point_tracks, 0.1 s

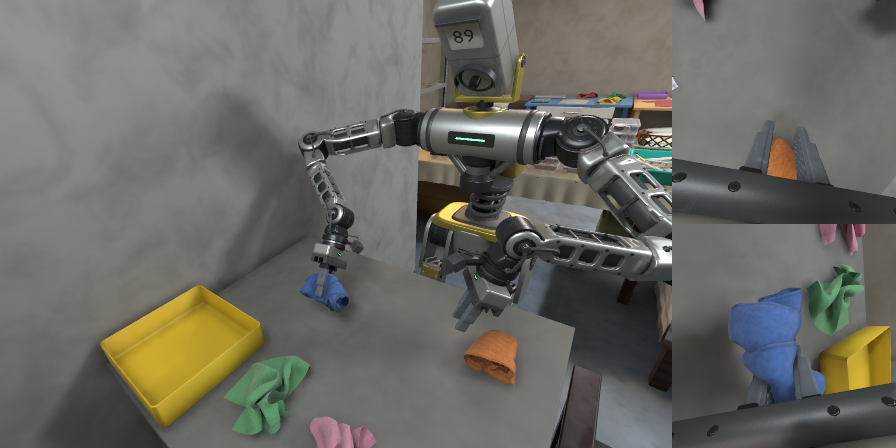R -36 180 861, -23 96 -17, -49 -26 -83, 18. L 256 196 672, -30 82 48, 15 -46 88, 24. Base. Camera 637, -8 -89 -45
0: (332.0, 247.3, 0.882)
1: (325.1, 292.1, 0.877)
2: (317.6, 290.8, 0.846)
10: (490.5, 274.5, 0.614)
11: (457.8, 310.7, 0.691)
12: (461.9, 326.1, 0.652)
base: (0.000, 0.000, 0.000)

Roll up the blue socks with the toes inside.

0: (322.5, 251.0, 0.895)
1: (312.3, 295.0, 0.882)
2: (305.1, 292.7, 0.853)
